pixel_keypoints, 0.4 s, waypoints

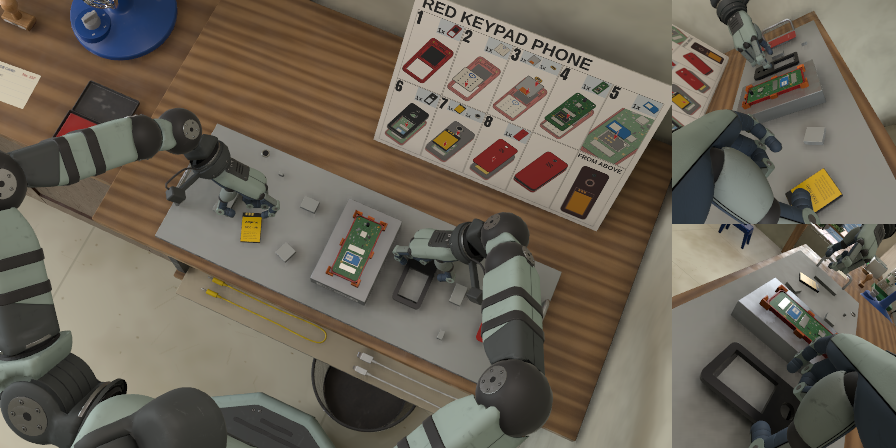R 143 78 1390, -8 50 86, -91 -39 15, 36, tips 13 6 94, 13 73 95, 5 36 62, -8 34 55. L -145 -11 1388, -2 65 76, -100 -5 2, 27, tips 13 -12 91, 13 -67 92, 6 -37 62, -8 -34 55. Base. Camera 2201, -1 -31 -95

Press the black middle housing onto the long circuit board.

R595520513598583511566562512t500500500i500499500m500500500r500500500 L408412500396487500427489500t500500500i500500500m500500500r500500500 B500500500
